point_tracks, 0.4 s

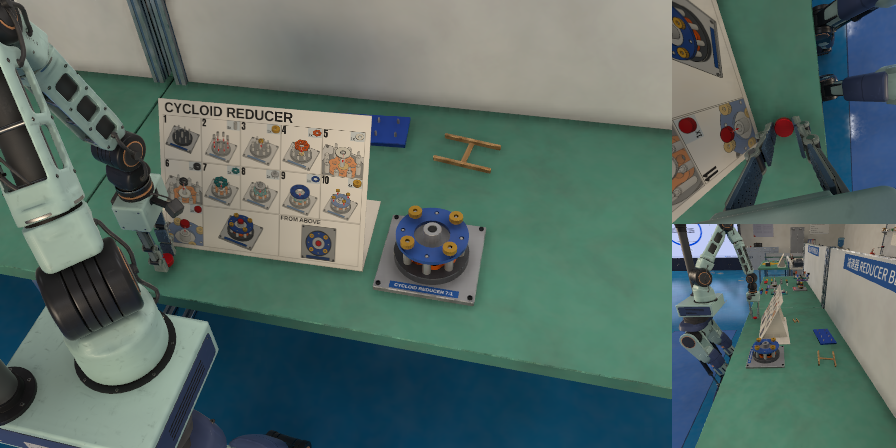R -342 62 1329, 8 67 74, -19 73 -65, 30. Base. Camera 1024, -8 -67 -74
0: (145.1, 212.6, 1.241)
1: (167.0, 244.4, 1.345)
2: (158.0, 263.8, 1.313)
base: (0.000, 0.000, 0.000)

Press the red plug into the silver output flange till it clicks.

0: (154.0, 194.9, 1.200)
1: (175.0, 230.6, 1.303)
2: (167.6, 247.1, 1.275)
